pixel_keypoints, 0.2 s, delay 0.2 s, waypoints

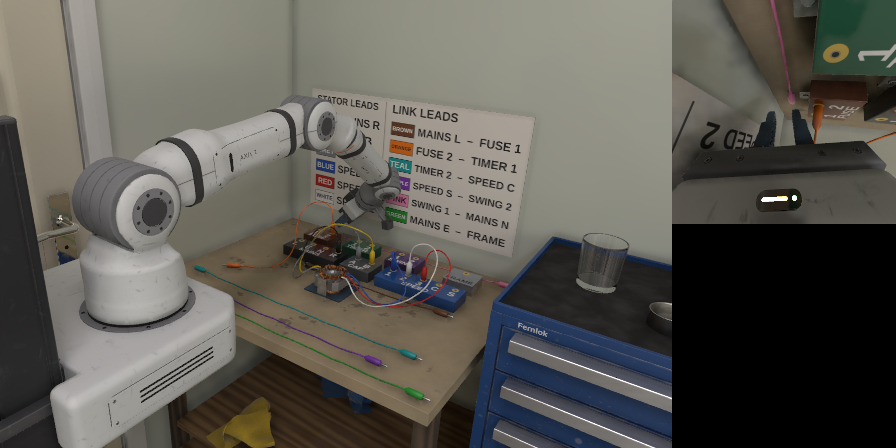R 21 -11 1532, -46 41 79, -65 45 -61, 23. Base. Camera 602, 3 -93 -36

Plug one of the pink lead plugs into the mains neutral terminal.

R527467500511489501501498501 B500500500
